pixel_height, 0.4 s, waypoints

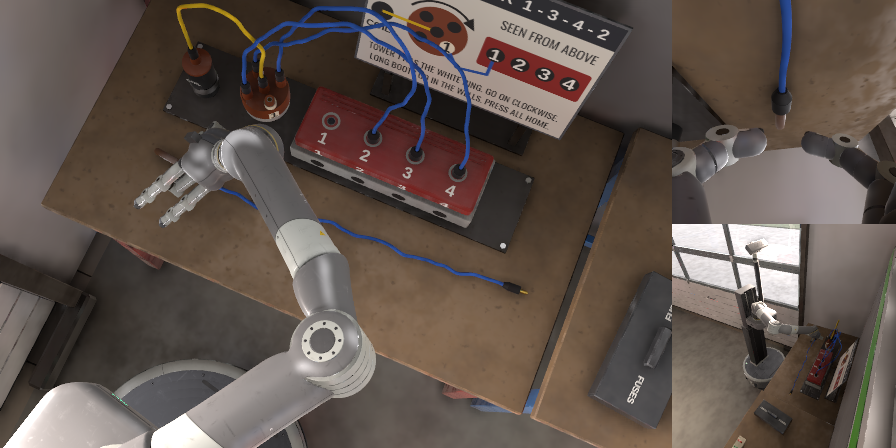R -290 1446 466, -56 80 20, -49 -12 -86, 31, tips 0 -28 158, 30 124 157, 0 26 160, -30 124 157. Base. Camera 1507, 0 97 23, 100 0 0

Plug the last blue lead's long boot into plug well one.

R184167004501501501504t500498500i500500500m500502500r500500500 B500500500
